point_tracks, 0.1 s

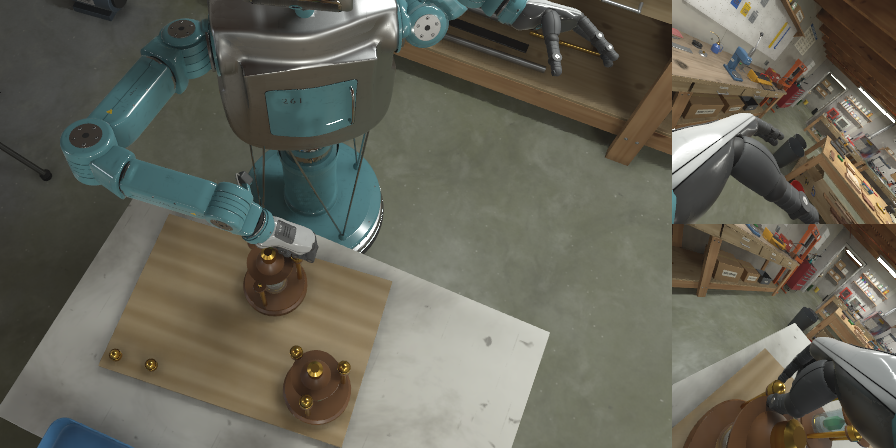R -77 58 1366, 0 42 91, 98 18 -8, 10, tips 16 29 125, 15 66 125, 6 44 74. L 405 -264 1153, 37 90 -24, -89 27 -38, 96, tips 15 12 123, 21 -106 124, 4 -106 125. Camera 1437, 0 -42 -91
0: (292.4, 227.6, 1.257)
1: (287.9, 251.7, 1.368)
2: (303.2, 254.5, 1.365)
3: (0.016, 0.029, 0.125)
4: (0.015, 0.066, 0.125)
5: (0.006, 0.044, 0.074)
10: (549.8, 1.5, 1.182)
11: (555.3, 68.1, 1.131)
12: (608.8, 55.3, 1.175)
13: (0.015, 0.012, 0.123)
14: (0.021, -0.106, 0.124)
15: (0.004, -0.106, 0.125)

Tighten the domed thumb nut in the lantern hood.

0: (292.6, 227.6, 1.258)
1: (290.7, 252.2, 1.367)
2: (300.7, 254.1, 1.366)
3: (0.016, 0.041, 0.121)
4: (0.017, 0.055, 0.122)
5: (0.006, 0.044, 0.071)
10: (549.9, 1.6, 1.182)
11: (555.4, 68.2, 1.131)
12: (608.8, 55.4, 1.175)
